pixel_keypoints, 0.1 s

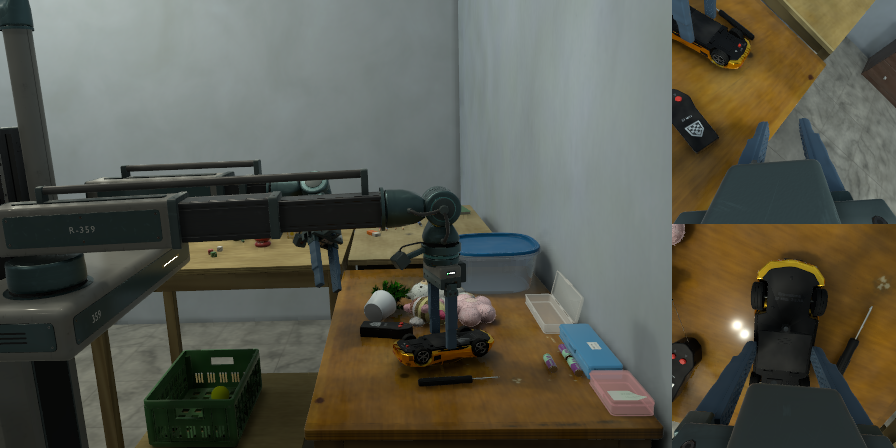R 194 201 1073, 5 98 20, 23 19 -95, 62. L -16 118 1163, 12 81 -57, -75 -31 -59, 34. Camera 1227, -6 -98 -20

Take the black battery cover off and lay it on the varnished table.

R603570500597653494612673507 L485513500
